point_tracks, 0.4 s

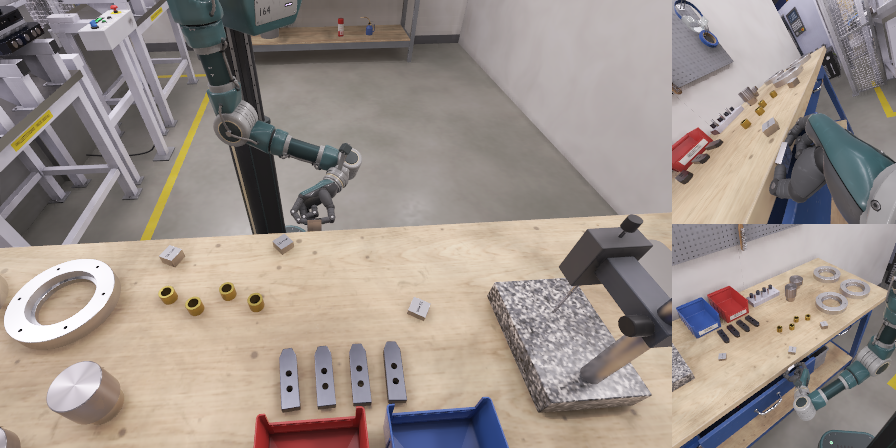R -54 4 843, 8 89 -44, -99 4 -10, 18, tips 17 24 107, 18 69 108, 6 45 63, -10 43 56, -22 42 51. Camera 1506, -1 -70 -72
0: (310.9, 183.9, 0.896)
1: (320.9, 224.3, 0.845)
2: (305.5, 224.9, 0.842)
3: (0.017, 0.024, 0.107)
4: (0.018, 0.069, 0.108)
5: (0.006, 0.045, 0.063)
6: (-0.010, 0.043, 0.056)
7: (-0.022, 0.042, 0.051)

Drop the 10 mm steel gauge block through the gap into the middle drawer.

0: (311.8, 184.9, 0.896)
1: (317.9, 225.9, 0.846)
2: (308.5, 226.3, 0.845)
3: (0.018, 0.041, 0.100)
4: (0.020, 0.052, 0.100)
5: (0.006, 0.045, 0.062)
6: (-0.011, 0.042, 0.056)
